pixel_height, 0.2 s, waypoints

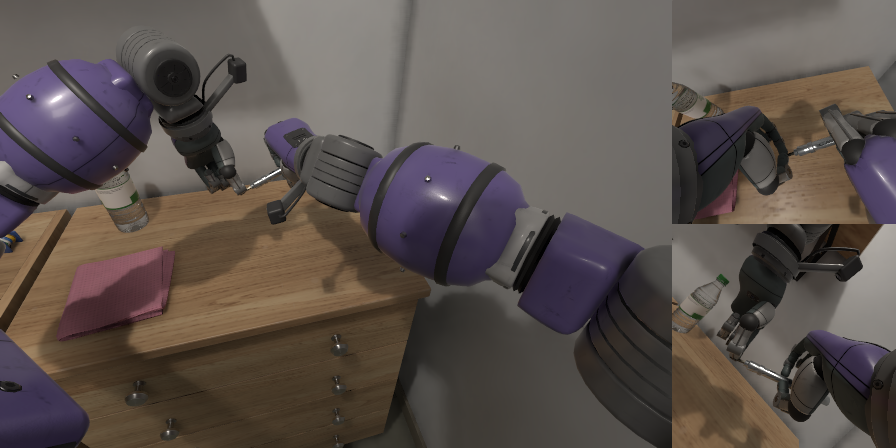R -87 283 483, -17 79 58, -48 -58 66, 1, tips 18 34 107, 20 55 109, 6 45 62, -10 43 56. L -155 313 444, 43 88 -23, 47 -43 -77, 0, tips 17 -39 106, 20 -51 108, 6 -44 68, -10 -42 60. Camera 453, 0 64 77, 100 0 0

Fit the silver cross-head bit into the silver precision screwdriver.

R284168170500500500499t501508496i501491494m500500500r500500500 L243195141500500500500t502496498i500504497m500500500r500500500
